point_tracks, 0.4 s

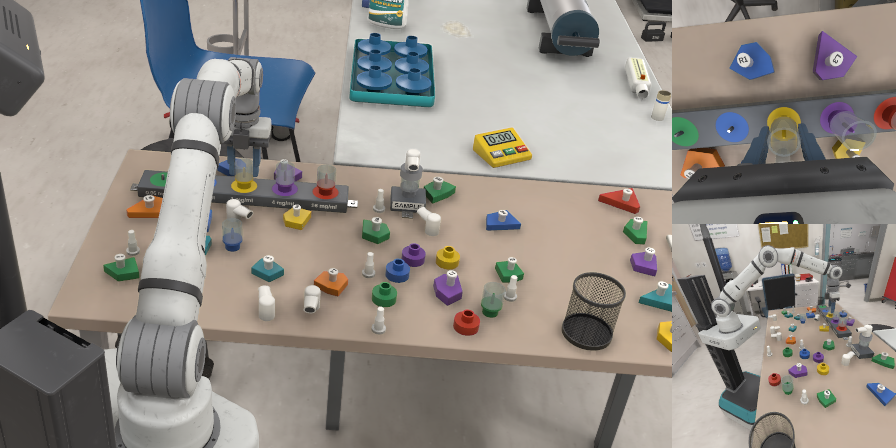R -199 -119 1939, -5 81 59, 100 8 -2, 40. Base. Camera 1109, 5 -81 -58
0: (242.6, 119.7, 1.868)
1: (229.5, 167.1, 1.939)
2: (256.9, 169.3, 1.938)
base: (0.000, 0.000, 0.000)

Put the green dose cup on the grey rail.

0: (243.0, 120.2, 1.869)
1: (226.3, 167.5, 1.940)
2: (260.7, 170.2, 1.938)
